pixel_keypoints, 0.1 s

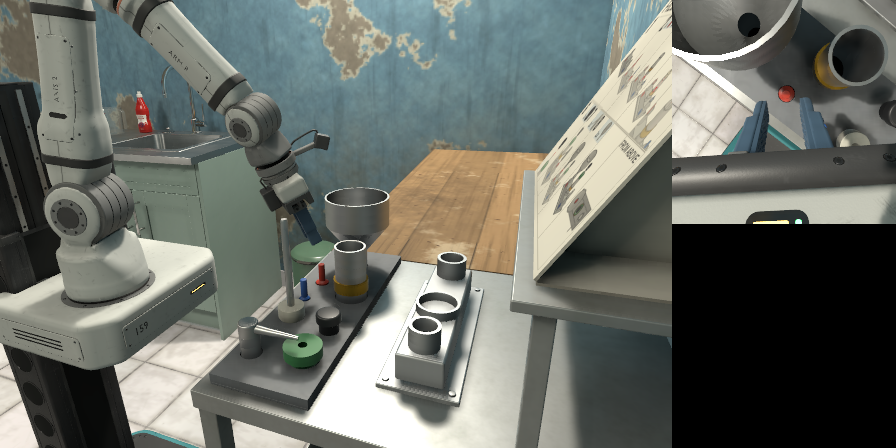R -45 17 811, 38 81 44, 34 32 -89, 31. Camera 417, -4 -94 -35

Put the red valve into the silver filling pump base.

R452457517476532516484547517
